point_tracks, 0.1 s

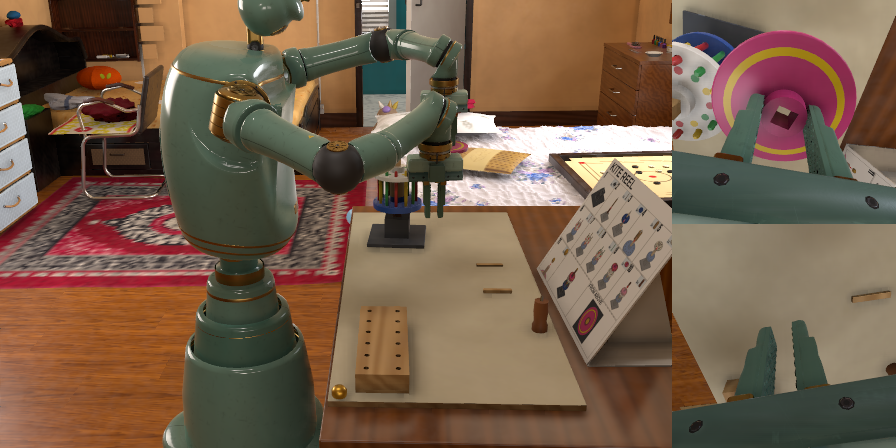R 206 -27 1618, 3 94 34, 100 -3 0, 15. L 263 -204 1875, 4 93 35, 99 1 -12, 35. Base. Camera 730, -3 -94 -35
0: (433.7, 155.3, 1.576)
1: (424.4, 210.7, 1.618)
2: (441.2, 210.2, 1.618)
10: (443.0, 90.6, 1.833)
11: (453.8, 139.4, 1.872)
12: (431.2, 139.6, 1.879)
base: (0.000, 0.000, 0.000)

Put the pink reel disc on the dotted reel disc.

10: (424.5, 81.2, 1.813)
11: (433.2, 130.6, 1.855)
12: (414.5, 131.0, 1.857)
